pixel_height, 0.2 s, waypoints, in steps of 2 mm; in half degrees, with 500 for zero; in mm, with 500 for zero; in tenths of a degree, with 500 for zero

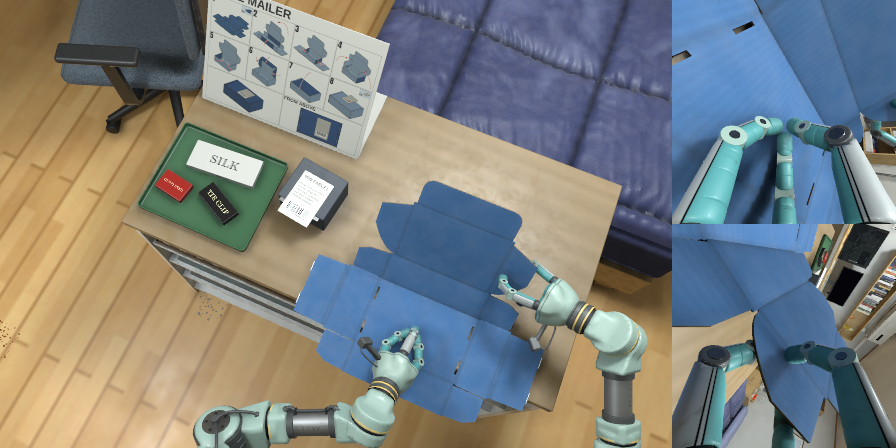R 341 1193 312, -73 35 58, -18 -92 33, 10, tips 0 -19 142, 8 4 138, -10 5 139. L 159 1291 209, 42 50 76, 24 -87 44, 6, tips 0 12 146, 9 -5 146, -10 -5 146. Base. Camera 2052, 0 94 34, 100 0 0

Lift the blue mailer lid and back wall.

R501286436516488486535t500486504i519512508m483511507 L410335376498500501517t500500500i503485504m496485503 B500500500
